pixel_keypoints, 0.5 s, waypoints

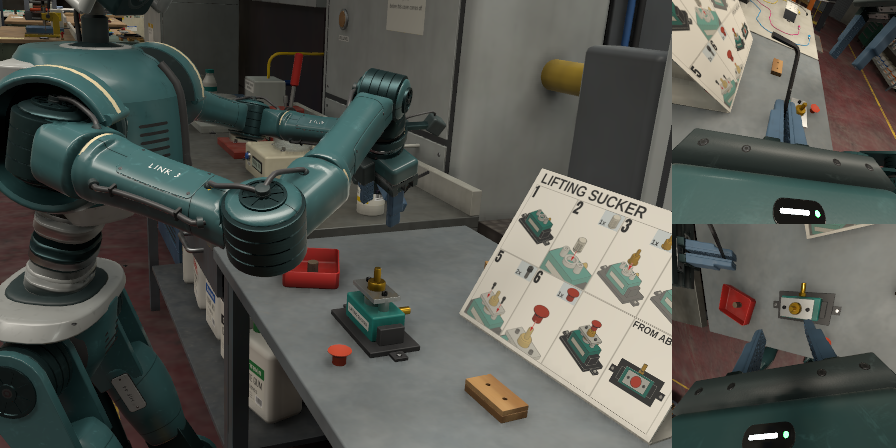R 68 -27 1096, 2 70 72, 59 57 -57, 54. L 109 -37 1263, 25 67 -70, -92 -7 -40, 4. Base. Camera 547, 5 -95 -31

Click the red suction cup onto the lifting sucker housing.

R495503508499586492525617477 L581424541607496565611498569
